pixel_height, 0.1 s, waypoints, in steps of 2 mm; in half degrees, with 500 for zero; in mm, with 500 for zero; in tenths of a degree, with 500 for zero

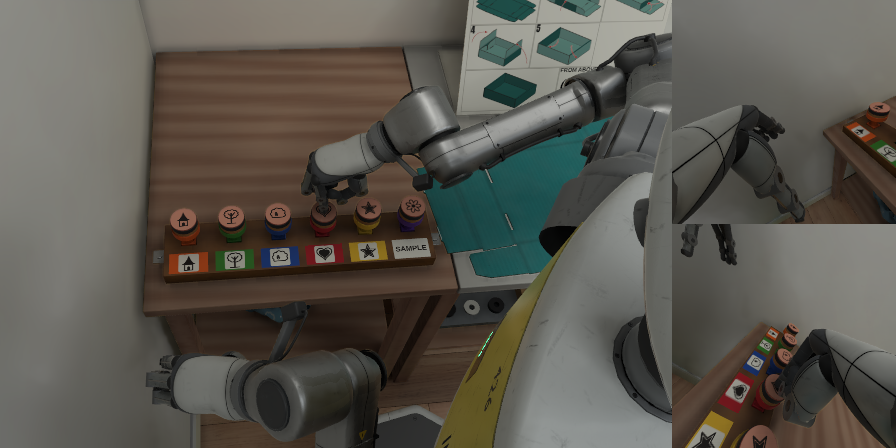R 43 840 535, -15 99 -7, -98 -15 -10, 0, tips 22 47 87, 19 51 134, 6 47 80, -11 43 71. L -105 792 242, -3 94 35, 100 2 4, 104, tips 9 10 133, 25 -112 135, 6 -113 135, -11 -113 131. Base. Camera 1718, 6 86 51, 100 -7 0

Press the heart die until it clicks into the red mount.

R338199446501490499500t500501501i499504501m500499501r500500501 L211367463 B500500500
